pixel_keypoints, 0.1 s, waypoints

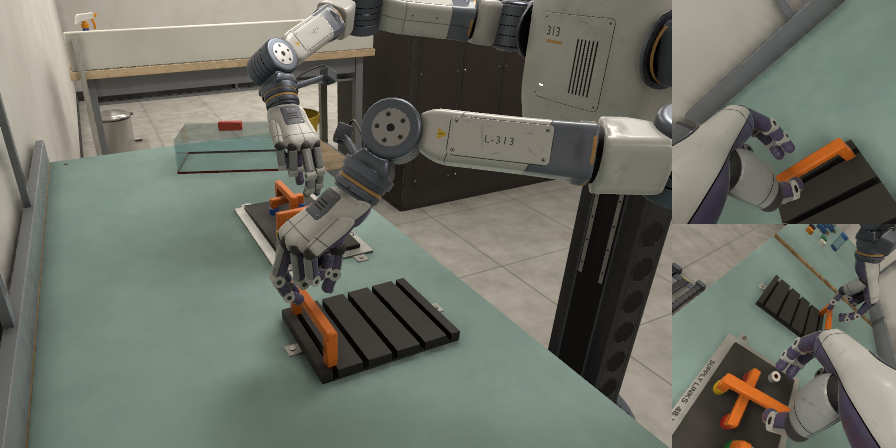R -54 -73 952, 2 91 41, 40 37 -84, 45, tips 15 17 124, 24 77 125, 6 77 126, -10 40 66, -21 39 59. L -32 81 685, 1 90 44, 91 -19 37, 28, tips 15 -25 125, 24 -68 126, 6 -68 125, -10 -40 66, -22 -39 59. Base. Camera 470, -1 -90 -44

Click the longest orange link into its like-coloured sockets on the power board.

R466338499462429502476447498t500500500i500500500m500500499r500500500l500500500 L471491514488608510462620518t500494500i500507500m500506500r500500500l500500501 B500500500
